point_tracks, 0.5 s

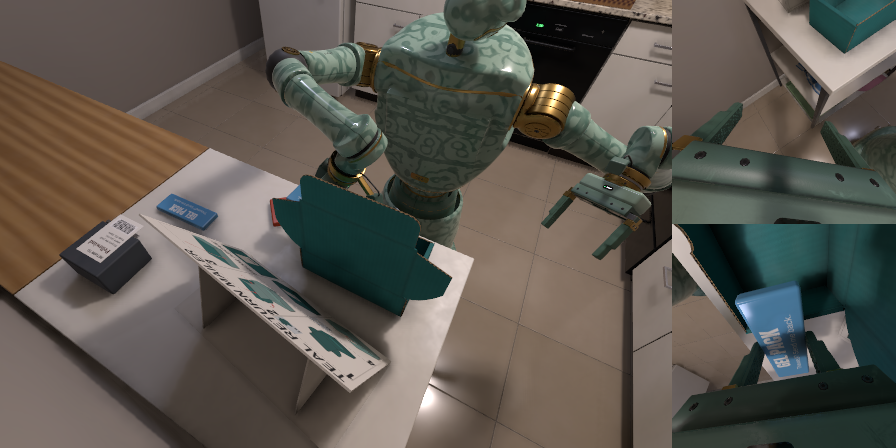R -24 -42 747, -31 46 83, -52 65 -56, 57. L 476 25 681, -55 79 27, -29 -48 83, 110. Base. Camera 1469, 1 -65 -76
0: (342.0, 171.7, 0.648)
1: (333.2, 193.3, 0.769)
2: (314.5, 214.9, 0.726)
10: (617.5, 186.3, 0.648)
11: (545.6, 220.0, 0.735)
12: (601.9, 253.2, 0.627)
base: (0.000, 0.000, 0.000)

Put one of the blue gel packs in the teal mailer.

0: (398.6, 194.8, 0.613)
1: (378.2, 216.0, 0.730)
2: (364.4, 237.0, 0.691)
10: (617.5, 186.3, 0.648)
11: (545.5, 219.9, 0.735)
12: (601.8, 253.1, 0.627)
